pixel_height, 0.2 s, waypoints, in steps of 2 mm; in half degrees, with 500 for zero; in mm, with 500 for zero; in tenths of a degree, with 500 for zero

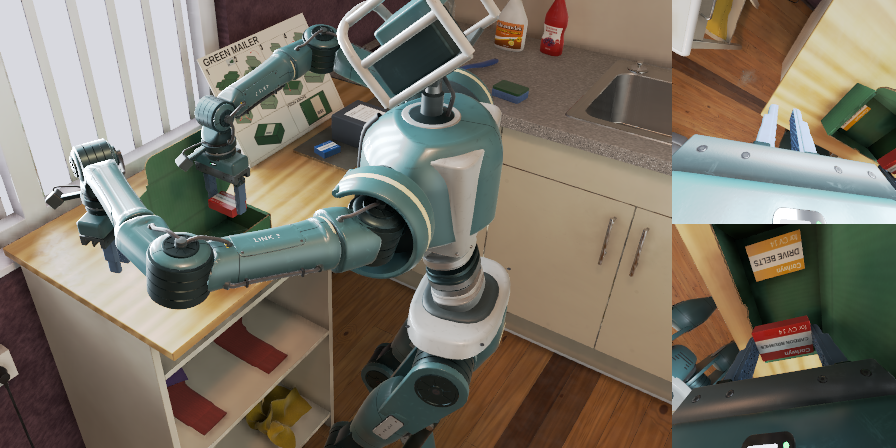R -239 817 1212, 1 100 0, -81 0 58, 69. L -395 772 959, 0 100 0, 28 0 96, 18. Base. Camera 1832, -1 59 81, 100 1 0

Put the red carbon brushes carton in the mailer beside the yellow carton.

R213213501500500501498 L118260530 B500500500
